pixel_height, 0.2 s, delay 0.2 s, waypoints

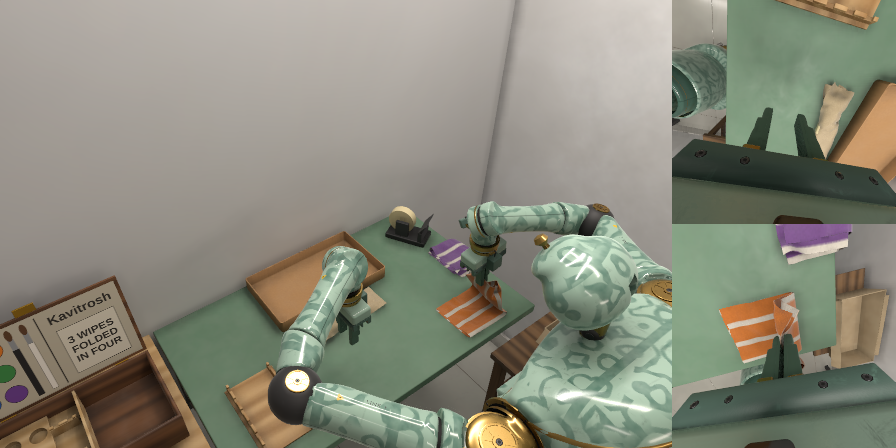R 335 990 964, 10 99 7, 81 -12 58, 3. L -8 954 773, 1 100 1, -58 0 81, 32. Base. Camera 1087, -2 64 77, 100 4 0

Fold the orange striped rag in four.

R472287083516501477498 L347332132500500500500 B500500500
